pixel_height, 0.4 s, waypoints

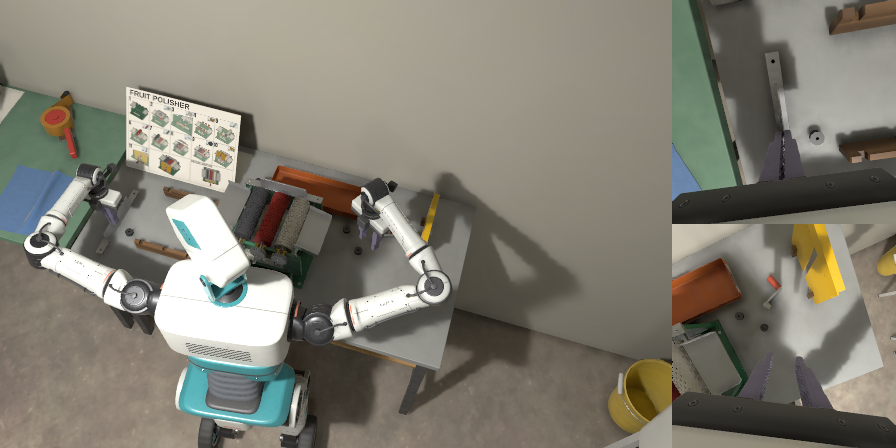R 132 1616 935, 1 100 0, 66 0 -75, 41. L -723 1795 1109, 0 100 -1, 95 0 -31, 3. Base. Camera 1832, 2 85 52, 100 -2 0

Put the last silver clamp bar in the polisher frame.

R368239216500500500500 L111200166500513499497 B500500500
